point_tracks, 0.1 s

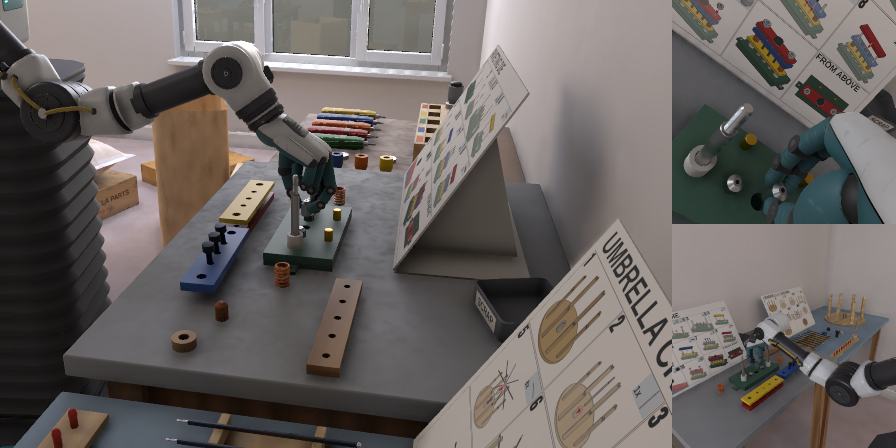R -47 -34 1006, -4 91 40, 99 10 -13, 8, tips 16 36 124, 24 58 125, 7 59 125, -10 42 56, -22 42 51. Base. Camera 1232, 3 -92 -40
0: (305.5, 124.0, 0.958)
1: (295.0, 199.8, 1.008)
2: (312.9, 201.6, 1.004)
3: (0.016, 0.036, 0.124)
4: (0.024, 0.058, 0.125)
5: (0.007, 0.059, 0.125)
6: (-0.010, 0.042, 0.056)
7: (-0.022, 0.042, 0.051)
base: (0.000, 0.000, 0.000)

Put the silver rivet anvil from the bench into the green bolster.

0: (305.4, 132.4, 0.963)
1: (297.7, 207.7, 1.013)
2: (310.5, 209.0, 1.010)
3: (0.017, 0.048, 0.120)
4: (0.023, 0.052, 0.123)
5: (0.006, 0.053, 0.123)
7: (-0.021, 0.041, 0.051)
